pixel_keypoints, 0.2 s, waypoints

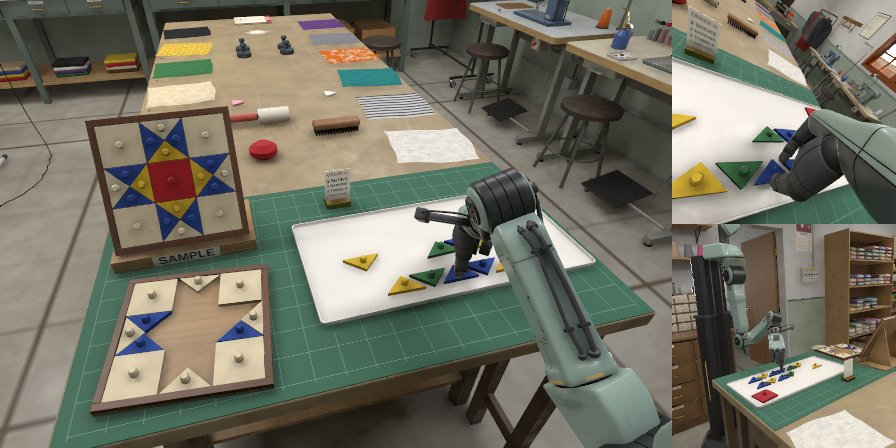R 238 72 777, 0 78 63, 33 -59 74, 9, tips 19 36 149, 21 76 151, 8 52 90, -14 48 80. Base. Camera 583, 0 -78 -63

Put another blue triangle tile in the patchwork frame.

R636485507621564510623553503t500505500i501493500m500500500r500500500
